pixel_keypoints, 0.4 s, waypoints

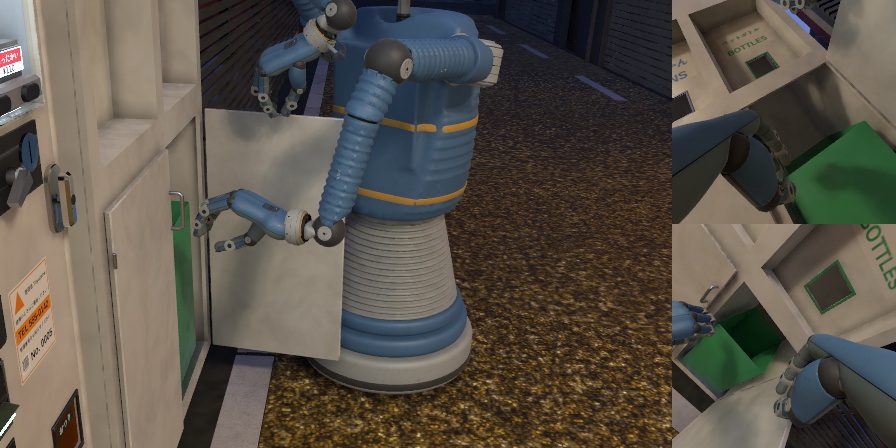R -156 -318 1949, -10 73 67, -100 -6 -8, 10, tips 27 57 198, 37 92 200, 7 94 199, -22 92 194. L -309 28 1813, -78 50 38, 57 81 12, 34, tips 26 -45 198, 37 -104 200, 7 -105 199, -22 -106 194. Camera 1355, 3 -93 -36

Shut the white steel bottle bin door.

R465241541470299537462299538t499507500i500492500m500493500r500493500 L422496468392544469381521469t500500500i500501500m500501500r500500500
